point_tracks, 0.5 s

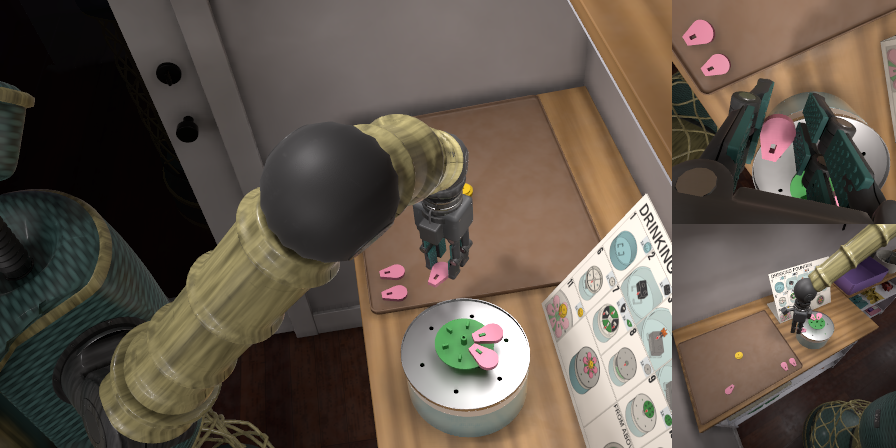R 188 57 1222, 17 64 75, 80 35 -48, 30. Base. Camera 1142, -16 -66 -74
0: (442.1, 209.9, 1.133)
1: (433.0, 251.0, 1.234)
2: (459.2, 262.0, 1.210)
base: (0.000, 0.000, 0.000)

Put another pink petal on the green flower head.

0: (466.7, 247.7, 1.085)
1: (463.2, 292.5, 1.177)
2: (475.4, 294.5, 1.171)
